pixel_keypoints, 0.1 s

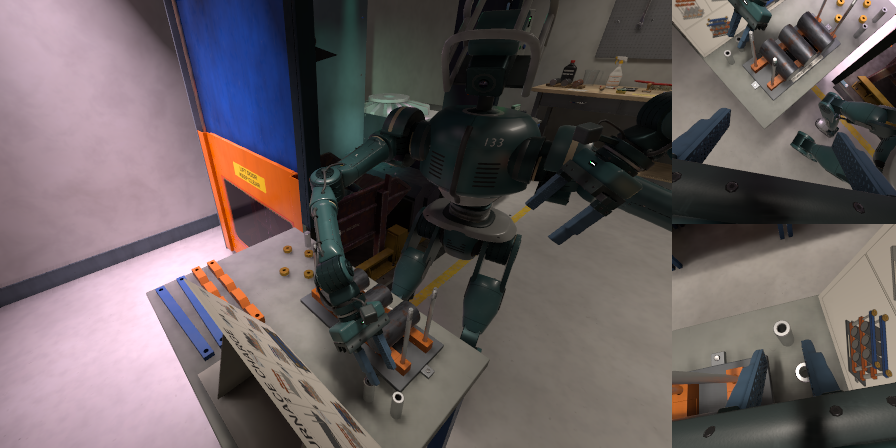R 89 286 594, 44 90 -2, -75 36 -55, 38. L 374 -11 542, -50 68 54, 20 -51 83, 110. Base. Camera 1369, -2 -85 -52

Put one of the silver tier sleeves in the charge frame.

R521644496558713496538741496 L773411500695465500722519500 B500500500
